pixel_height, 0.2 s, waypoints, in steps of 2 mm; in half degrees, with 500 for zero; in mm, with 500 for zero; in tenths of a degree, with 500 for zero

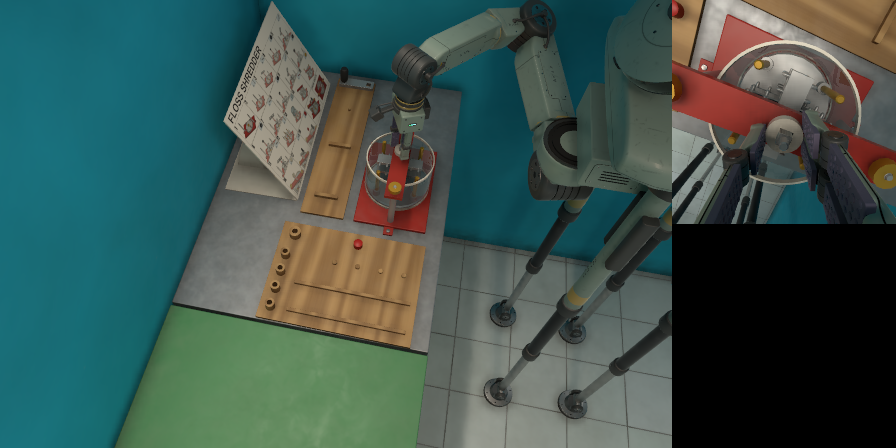R 154 1049 883, 0 100 0, -19 0 98, 32. Base. Camera 2009, 0 84 54, 100 0 0

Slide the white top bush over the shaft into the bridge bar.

R401147477500500500490 B500500500
